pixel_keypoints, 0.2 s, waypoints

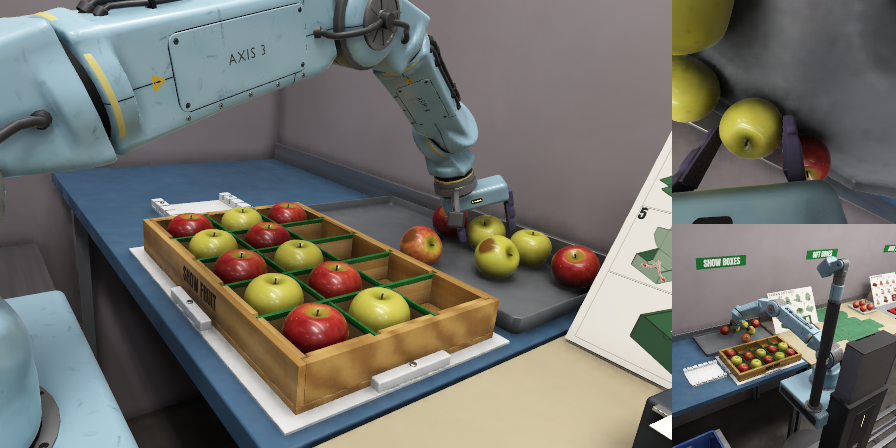R 224 16 879, 28 84 47, -96 25 14, 72. Base. Camera 299, 8 -95 -30

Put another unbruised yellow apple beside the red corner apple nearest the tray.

R614421501651504501604521499 B500500500
